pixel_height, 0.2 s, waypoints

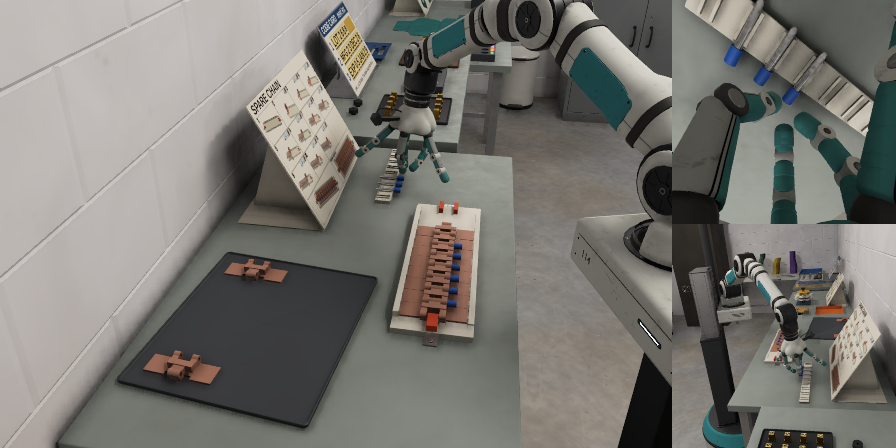R 155 658 1415, -12 99 -6, 49 11 86, 18, tips 0 -17 146, 109 -35 133, 10 14 147, -10 14 147, -110 -35 132. Base. Camera 703, -1 50 87, 100 2 0

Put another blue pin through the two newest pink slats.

R404166042503500500499i503499497m500500500r500500500l497499497 B500500500
